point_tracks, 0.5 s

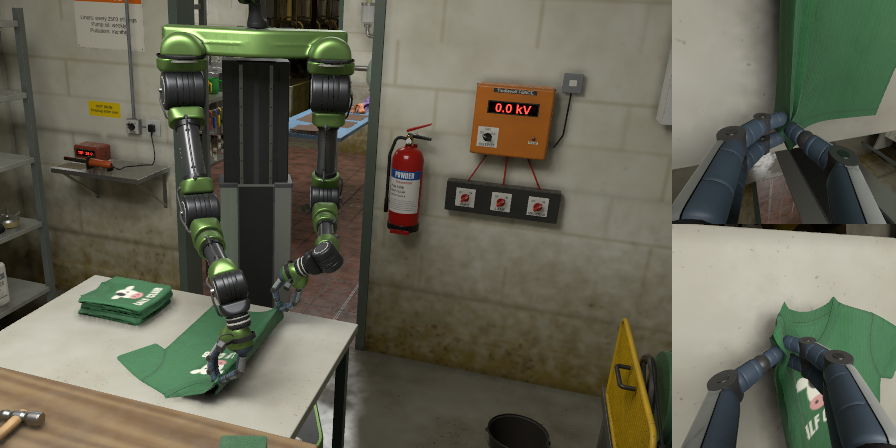R -293 382 1601, -42 87 25, -86 -47 20, 0, tips 0 -10 145, 12 6 147, -12 8 147. L -168 253 1982, -36 84 41, -88 -45 14, 0, tips 0 9 145, 12 -5 147, -12 -4 146. Base. Camera 1768, 4 -94 -33
0: (236.8, 335.6, 1.571)
1: (221.7, 377.2, 1.599)
2: (215.1, 373.1, 1.603)
3: (0.000, -0.010, 0.145)
4: (0.012, 0.006, 0.147)
5: (-0.012, 0.008, 0.147)
10: (294.0, 273.3, 1.933)
11: (278.2, 302.9, 1.983)
12: (283.8, 305.9, 1.980)
13: (0.000, 0.009, 0.145)
14: (0.012, -0.005, 0.147)
15: (-0.012, -0.004, 0.146)
base: (0.000, 0.000, 0.000)

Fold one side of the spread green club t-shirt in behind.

0: (243.6, 344.3, 1.577)
1: (227.8, 386.1, 1.601)
2: (221.2, 381.9, 1.605)
3: (0.000, 0.015, 0.131)
4: (0.012, -0.014, 0.136)
5: (-0.012, -0.013, 0.136)
10: (298.9, 280.6, 1.935)
11: (283.1, 310.0, 1.986)
12: (288.7, 313.0, 1.983)
13: (0.000, -0.016, 0.131)
14: (0.012, 0.015, 0.136)
15: (-0.012, 0.015, 0.136)
